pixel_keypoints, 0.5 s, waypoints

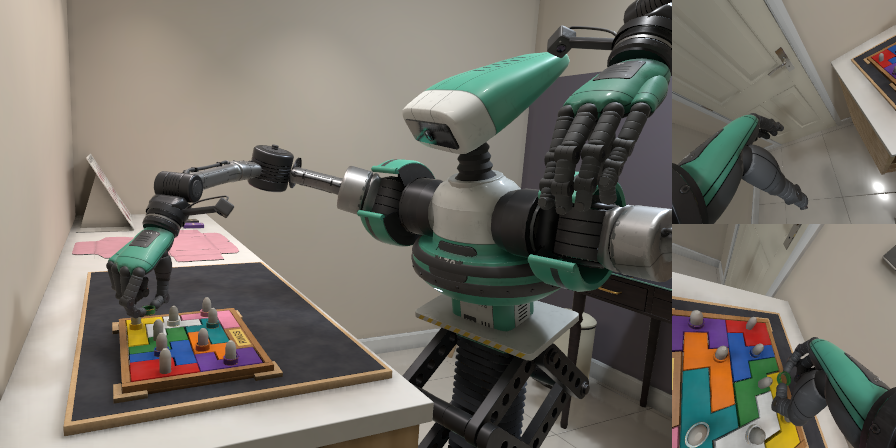R -297 144 783, -5 99 15, -31 13 -94, 7, tips 18 30 106, 18 62 108, 7 44 65, -10 41 58, -21 41 52. L 244 -28 493, -4 99 16, 77 -7 63, 96, tips 15 12 123, 21 -106 124, 4 -106 125, -13 -107 122, -28 -104 102. Base. Camera 348, 4 -99 -16

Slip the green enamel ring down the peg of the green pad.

R319529501325637498316643507t500502499i501496498m500501499r500502499l501500500 L758268501768453500714459500 B500500500
